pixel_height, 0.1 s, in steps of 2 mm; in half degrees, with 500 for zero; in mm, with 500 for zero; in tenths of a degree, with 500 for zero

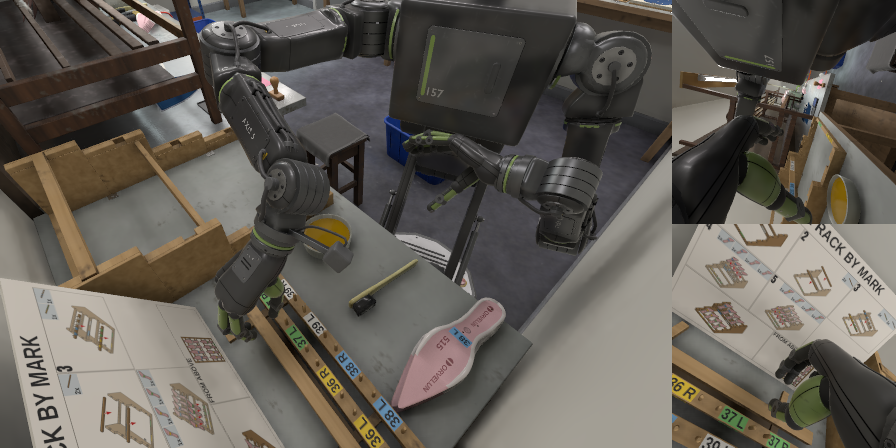R -120 471 226, 1 100 -1, -75 0 -66, 27, tips 15 26 124, 23 68 126, 6 68 125, -10 40 66, -21 39 60. L 158 398 472, -75 64 14, 23 46 -86, 96, tips 15 12 123, 21 -106 124, 4 -106 125, -13 -107 122, -28 -104 102. Base. Camera 1387, -1 75 67, 100 1 0

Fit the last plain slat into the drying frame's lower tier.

R280345444499501499499t500500500i500499500m500500500l500500500 L423176495500500500500 B500500500
